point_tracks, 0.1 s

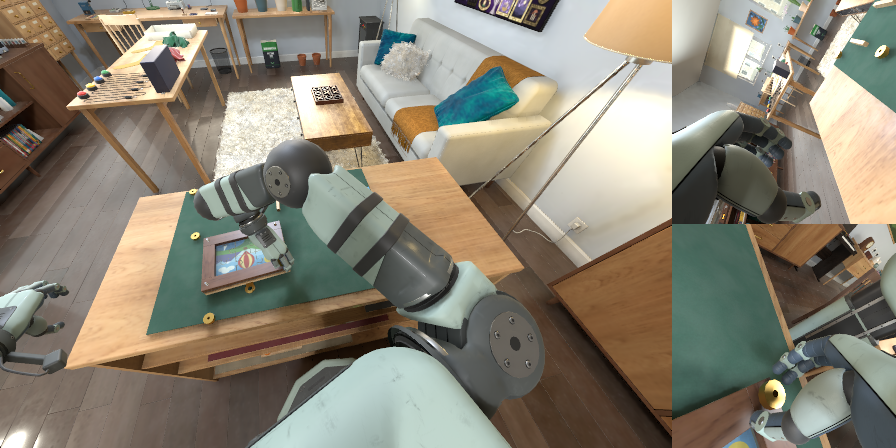R -147 94 603, 0 61 79, 71 56 -43, 39, tips 12 14 104, 20 65 105, 5 65 105, -8 34 56. L -533 164 430, -31 33 89, 27 93 -25, 47, tips 12 -10 104, 17 -69 105, 3 -69 105, -11 -69 102. Base. Head -34 52. Camera 600, 0 -61 -79
0: (270.3, 232.5, 0.508)
1: (274.1, 251.3, 0.616)
2: (287.3, 265.0, 0.591)
3: (0.012, 0.014, 0.104)
4: (0.020, 0.065, 0.105)
5: (0.005, 0.065, 0.105)
6: (-0.008, 0.034, 0.056)
10: (-8.1, 308.6, 0.324)
11: (56.8, 326.2, 0.422)
12: (58.1, 290.6, 0.439)
13: (0.012, -0.010, 0.104)
14: (0.017, -0.069, 0.105)
15: (0.003, -0.069, 0.105)
16: (-0.011, -0.069, 0.102)
base: (0.000, 0.000, 0.000)
head: (-0.589, 0.911)

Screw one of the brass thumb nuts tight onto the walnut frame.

0: (268.5, 231.2, 0.499)
1: (270.1, 253.0, 0.602)
2: (288.5, 261.7, 0.586)
3: (0.013, 0.014, 0.104)
5: (0.005, 0.064, 0.105)
10: (-10.9, 310.7, 0.322)
11: (55.0, 328.0, 0.421)
12: (56.4, 291.9, 0.437)
13: (0.012, -0.009, 0.105)
14: (0.018, -0.070, 0.105)
15: (0.003, -0.069, 0.106)
